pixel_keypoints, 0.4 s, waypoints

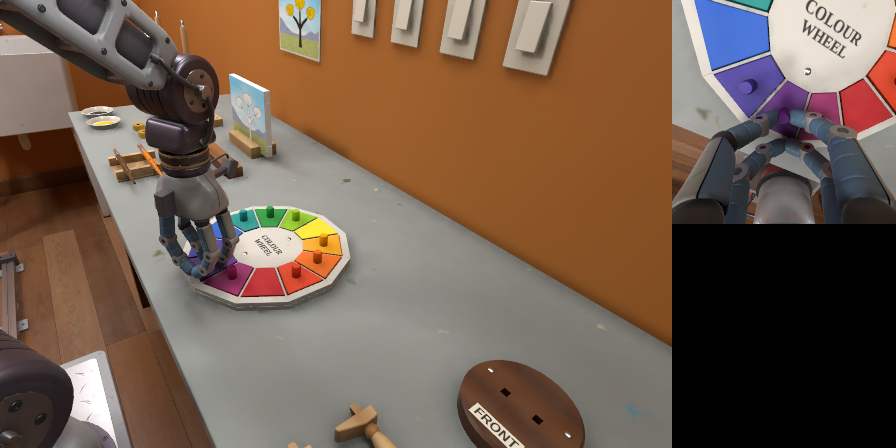R -197 56 589, -5 85 53, 90 26 -34, 8, tips 18 -12 147, 18 12 146, -18 6 144, -18 -5 144. Camera 1201, 4 -85 -53

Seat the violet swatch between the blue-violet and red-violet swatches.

R355446500358550502375560499t500498500i500501500m500501500r500499500
